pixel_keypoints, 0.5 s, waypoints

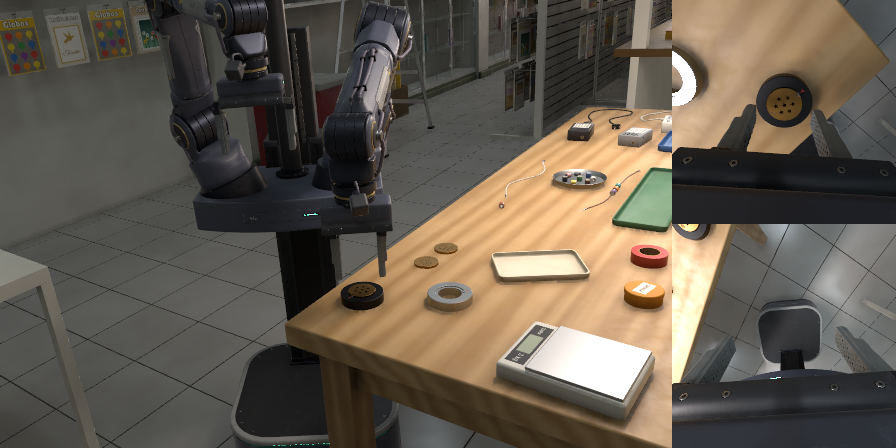R -139 -142 1094, 9 93 37, -100 7 6, 110. L 40 74 997, 8 93 37, -100 7 6, 59. Camera 495, -9 -93 -37

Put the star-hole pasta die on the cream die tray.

R413280500 L518468502499572501547568501
